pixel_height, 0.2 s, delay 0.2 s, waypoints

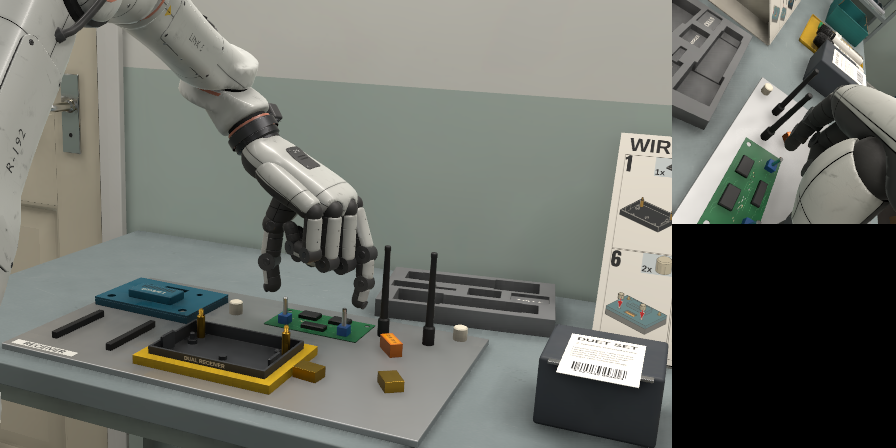R -13 328 1012, 0 100 -1, 91 -1 -42, 69, tips 22 5 177, 21 128 178, 9 62 105, -14 57 94, -30 56 85. Base. Camera 396, 1 24 97, 100 -4 0

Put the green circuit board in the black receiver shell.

R315292058500500500501t500500500i501500500m500500500r498500501l500500500 B500500500
